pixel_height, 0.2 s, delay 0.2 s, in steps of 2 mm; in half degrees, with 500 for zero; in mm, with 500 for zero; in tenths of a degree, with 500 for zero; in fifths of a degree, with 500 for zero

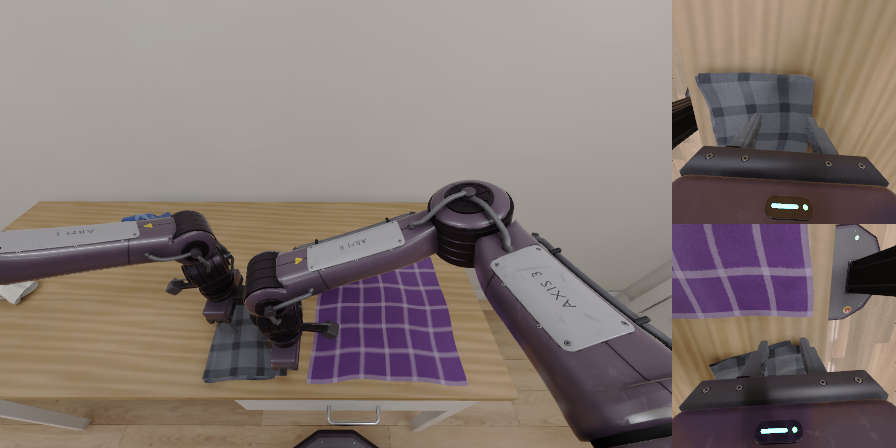R -94 609 194, 0 100 0, 1 0 -100, 44. L -247 605 281, 0 100 -1, -1 1 100, 63. Base. Head 0 45. Camera 1477, 0 71 70, 100 0 0

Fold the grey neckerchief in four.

R287353432500500500497 L256299437500500500493 B500500500 E500500
